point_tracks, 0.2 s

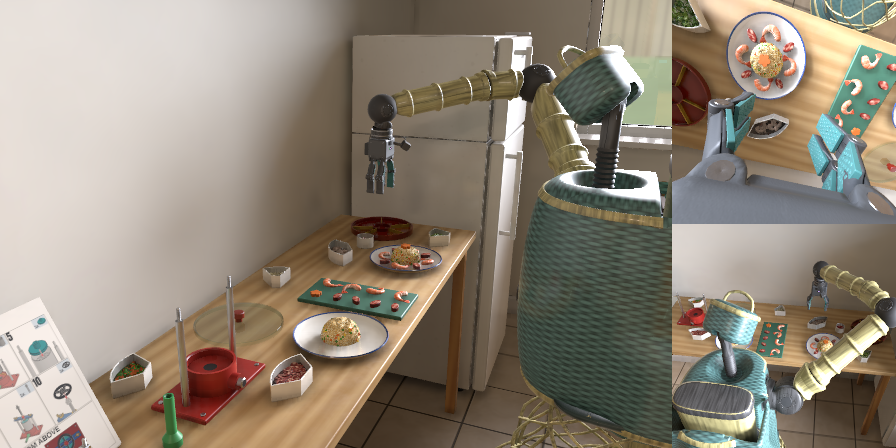R 135 -115 1858, 0 95 30, -42 27 -87, 80. Base. Camera 717, 0 -95 -30
0: (380.6, 145.7, 1.822)
1: (385.4, 181.4, 1.901)
2: (373.7, 188.7, 1.815)
base: (0.000, 0.000, 0.000)

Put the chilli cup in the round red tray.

0: (377.2, 152.3, 1.866)
1: (382.1, 187.0, 1.945)
2: (370.5, 194.4, 1.859)
